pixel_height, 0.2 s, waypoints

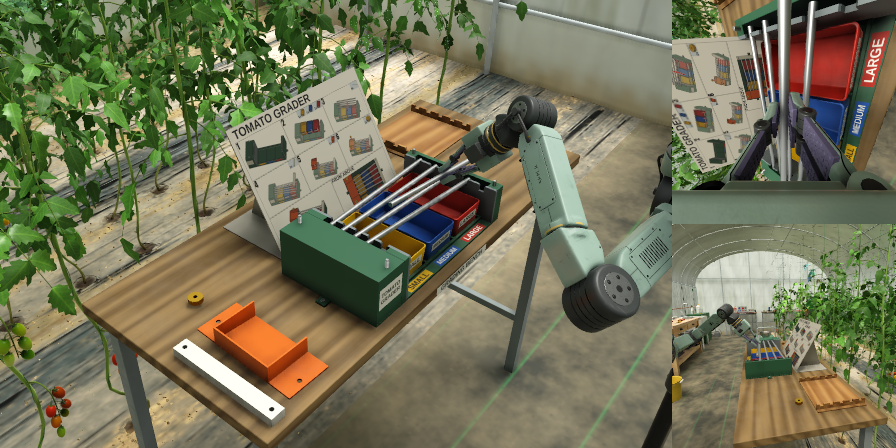R 245 793 1274, -50 76 42, 52 65 -55, 11. Base. Camera 957, 0 59 81, 100 0 0

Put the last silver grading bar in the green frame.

R443188151499500500489 B500500500
